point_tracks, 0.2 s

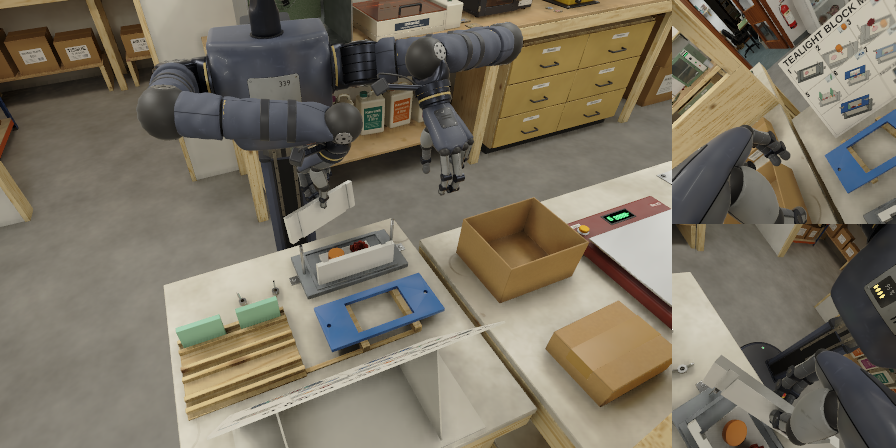R -38 -51 931, 16 81 57, -68 -33 66, 7, tips 15 34 124, 24 56 125, 6 56 126, -10 42 56, -22 42 51. L 196 -91 823, 4 74 67, -37 -61 70, 57, tips 15 -11 124, 23 -82 125, 7 -83 125, -10 -40 65, -22 -39 60. Base. Camera 774, -4 -74 -67
0: (307.1, 150.9, 0.863)
1: (321.8, 201.7, 0.922)
2: (313.9, 198.1, 0.940)
3: (0.015, 0.034, 0.124)
4: (0.024, 0.056, 0.125)
5: (0.006, 0.056, 0.126)
6: (-0.010, 0.042, 0.056)
7: (-0.022, 0.042, 0.051)
10: (443.2, 121.1, 0.743)
11: (425.0, 166.5, 0.850)
12: (445.9, 187.4, 0.796)
13: (0.015, -0.011, 0.124)
14: (0.023, -0.082, 0.125)
15: (0.007, -0.083, 0.125)
16: (-0.010, -0.040, 0.065)
17: (-0.022, -0.039, 0.060)
base: (0.000, 0.000, 0.000)

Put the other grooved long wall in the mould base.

0: (320.5, 156.8, 0.908)
1: (330.9, 205.9, 0.965)
2: (326.9, 202.6, 0.981)
3: (0.017, 0.051, 0.119)
4: (0.022, 0.048, 0.122)
5: (0.006, 0.048, 0.122)
7: (-0.021, 0.041, 0.051)
10: (443.0, 121.2, 0.743)
11: (424.9, 166.6, 0.850)
12: (445.8, 187.4, 0.797)
17: (-0.021, -0.039, 0.059)
